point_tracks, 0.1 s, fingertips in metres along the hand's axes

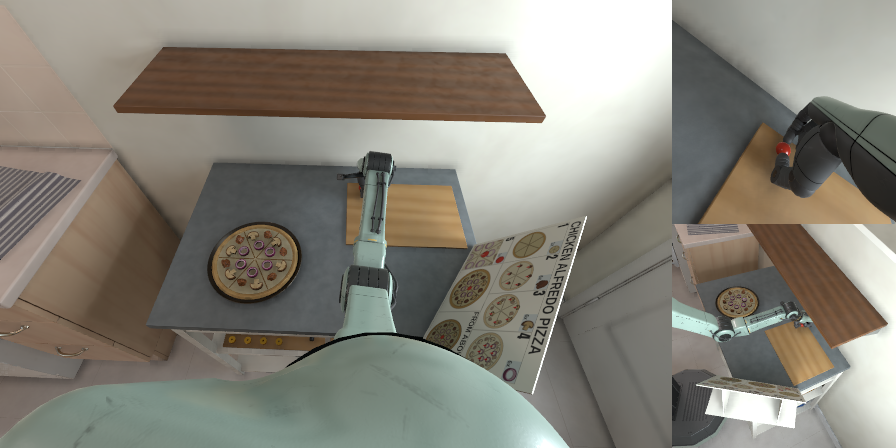R 95 -124 1031, 0 57 83, 4 -82 56, 9, tips 22 36 128, 24 74 131, 8 53 82, -13 49 73. Base. Head 26 54. Camera 771, 0 -59 -81
0: (365.0, 162.3, 0.932)
1: (362.3, 190.7, 1.023)
2: (362.2, 184.5, 1.039)
3 thumb: (0.022, 0.036, 0.128)
4 index: (0.024, 0.074, 0.131)
5 middle: (0.008, 0.053, 0.082)
6 ring: (-0.013, 0.049, 0.073)
base: (0.000, 0.000, 0.000)
head: (0.455, 0.937)

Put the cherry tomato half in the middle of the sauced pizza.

0: (365.5, 157.9, 0.918)
1: (362.7, 186.7, 1.010)
2: (362.6, 181.2, 1.024)
3 thumb: (0.022, 0.037, 0.128)
4 index: (0.024, 0.071, 0.129)
5 middle: (0.008, 0.052, 0.081)
6 ring: (-0.013, 0.049, 0.072)
